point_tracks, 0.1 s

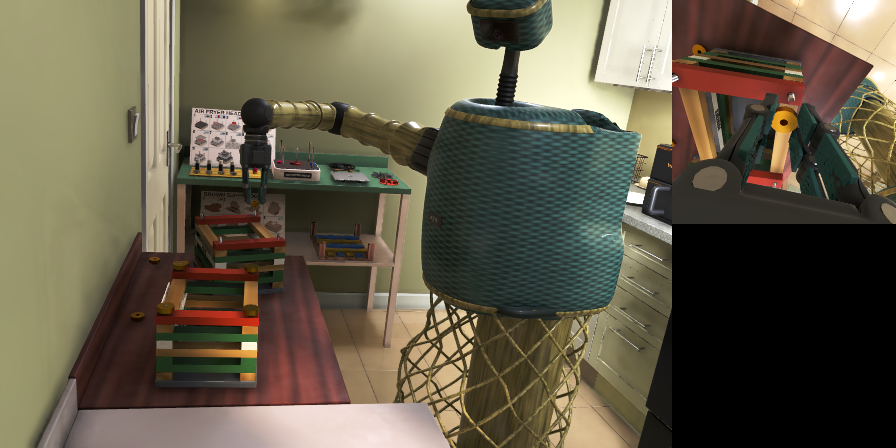R -228 -75 1666, -4 99 11, 96 1 29, 25. Base. Camera 626, 9 -95 -29
0: (254.6, 153.1, 1.653)
1: (245.5, 196.0, 1.660)
2: (261.5, 196.4, 1.673)
base: (0.000, 0.000, 0.000)

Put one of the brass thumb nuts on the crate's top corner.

0: (255.5, 153.2, 1.654)
1: (250.8, 196.2, 1.664)
2: (257.9, 196.3, 1.670)
